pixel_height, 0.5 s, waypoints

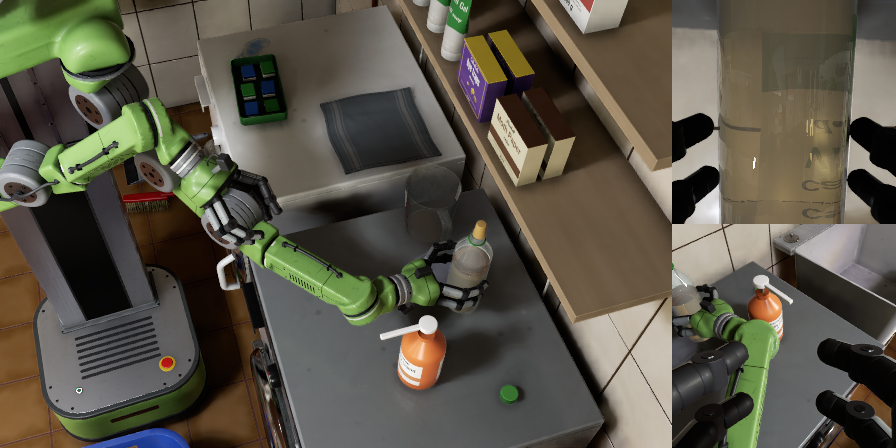R -122 1079 788, 73 58 -38, -46 0 -89, 41, tips 18 -29 147, 18 28 146, -18 28 146, -18 -28 146. L 276 1334 857, 89 21 41, -41 0 91, 82, tips 18 47 147, 18 -51 146, -18 -50 146, -18 51 147. Camera 1449, 0 81 59, 100 -1 0

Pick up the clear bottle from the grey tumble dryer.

R260223370500500500499t500500500i500500500m500500500r500500500 L467271110500500500489t500498500i500509500m500510500r500491500
